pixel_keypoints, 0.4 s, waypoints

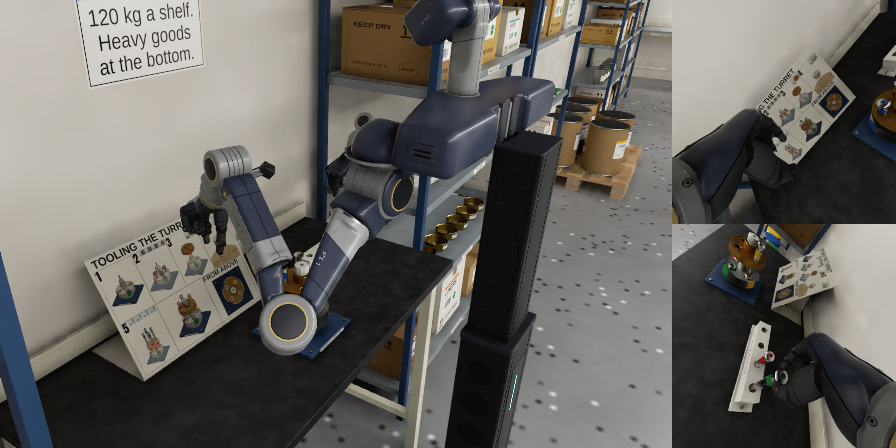R 18 -88 1769, -3 90 43, -75 27 -60, 10, tips 15 29 124, 15 64 125, 7 44 66, -9 40 58, -21 40 53. L -257 40 1166, -2 90 44, 64 35 -69, 24, tips 15 -19 125, 15 -74 125, 6 -43 74, -10 -40 66, -21 -39 60. Base. Camera 892, 2 -90 -44

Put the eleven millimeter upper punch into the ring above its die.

R503396444504451444499454446t501514496i502487496m500501497r499501498l500501499 L372447500382533500372521500t500501500i500500500m500500499r500500500l500500500 B500500500
